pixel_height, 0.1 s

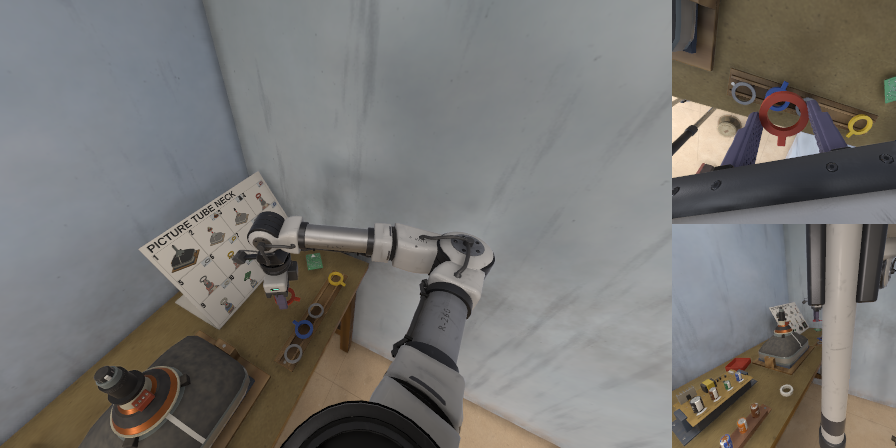R -135 557 360, 0 100 1, -8 -1 100, 51. Base. Head 13 41. Camera 727, 0 66 75, 100 0 0

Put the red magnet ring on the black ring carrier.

R265298202500504501492 B500500500 E501500
